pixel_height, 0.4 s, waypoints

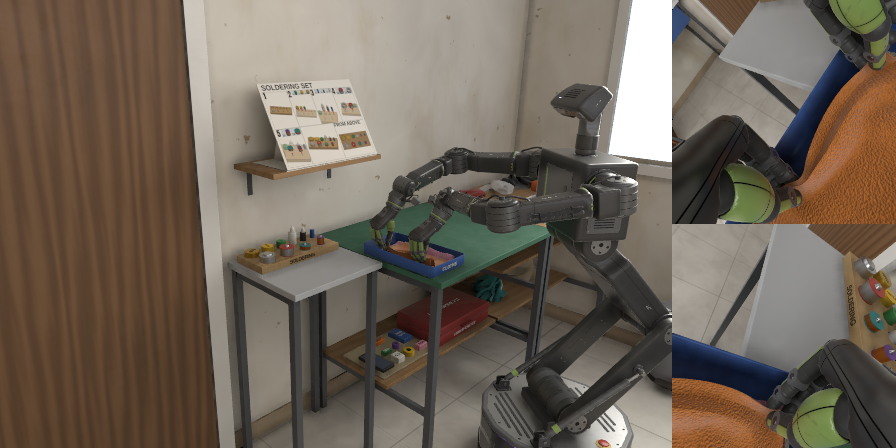R 174 670 1810, 10 99 6, -89 11 -43, 0, tips 16 38 125, 22 51 126, 4 50 126, -13 47 122, -28 49 110. L 284 670 1694, 5 100 1, 96 -5 29, 0, tips 15 -37 126, 20 -52 126, 4 -52 127, -13 -47 122, -28 -49 109. Base. Camera 711, 0 31 95, 100 0 0

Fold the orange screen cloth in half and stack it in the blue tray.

R384244041499500500500t501516494i498492497m500496497r500503500l500502500 L418256042499500502500t502480492i501510496m500505497r500498500l500499500 B500500500
